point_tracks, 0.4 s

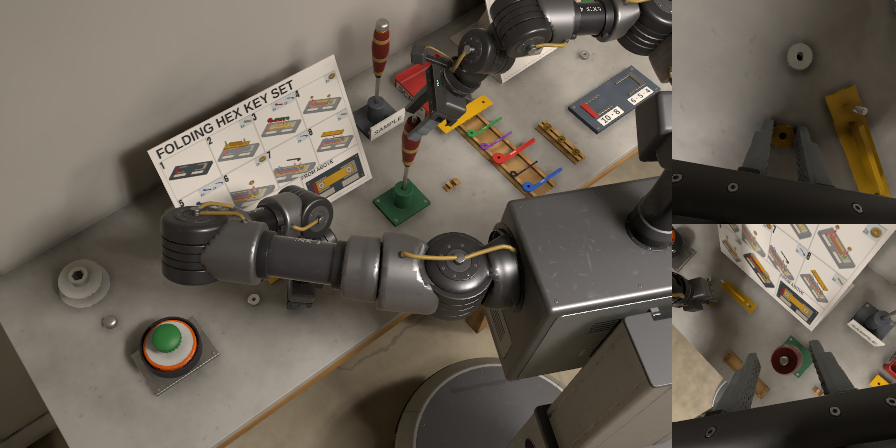R 145 -191 1364, -50 45 74, -1 -86 51, 55. L -87 147 1478, -21 51 84, -1 -86 51, 25. Camera 1359, 0 -51 -86
0: (453.0, 82.1, 1.275)
1: (414.3, 136.3, 1.345)
2: (411.8, 104.4, 1.384)
10: (302.2, 269.0, 1.378)
11: (291.9, 286.0, 1.489)
12: (291.5, 306.2, 1.466)

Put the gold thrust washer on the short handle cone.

0: (479.4, 80.4, 1.279)
1: (436.3, 133.3, 1.345)
2: (433.2, 101.4, 1.384)
10: (305.2, 244.7, 1.353)
11: (294.8, 268.6, 1.460)
12: (294.1, 277.8, 1.449)
